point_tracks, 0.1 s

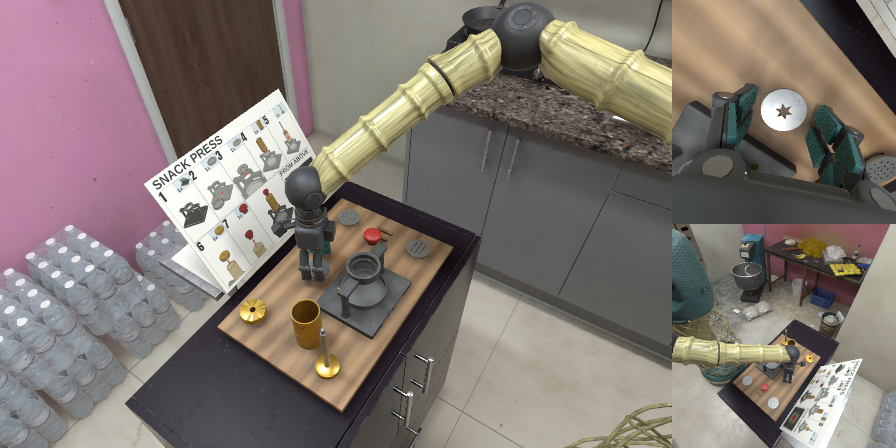R -45 88 1086, 5 69 72, 18 -72 67, 70. Camera 901, -5 -69 -72
0: (310.8, 225.5, 0.999)
1: (311.4, 276.1, 1.055)
2: (319.5, 246.1, 1.116)

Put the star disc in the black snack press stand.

0: (311.5, 229.5, 1.008)
1: (312.1, 279.5, 1.064)
2: (320.0, 249.6, 1.125)
